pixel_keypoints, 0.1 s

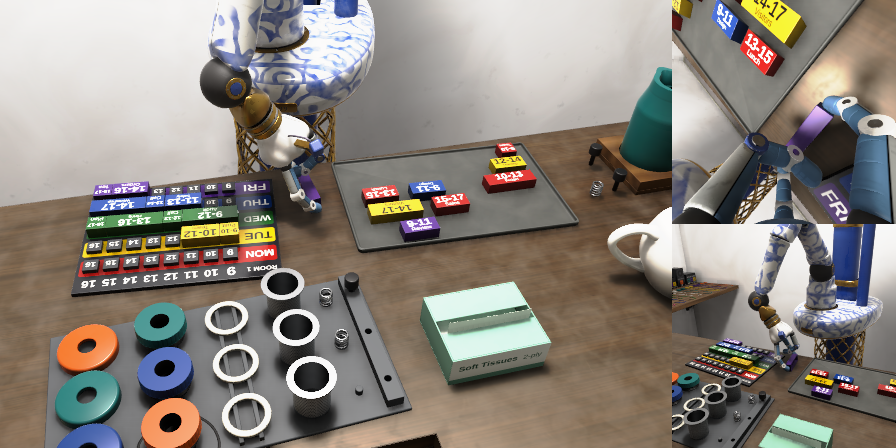R -29 -78 1095, 52 51 69, -79 58 17, 79, tips 0 27 96, 50 28 147, -51 29 147. Base. Camera 706, 1 -75 -66

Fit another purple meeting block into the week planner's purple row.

R442365499500410502461451497t500499500i488499500m512498500 B500500500
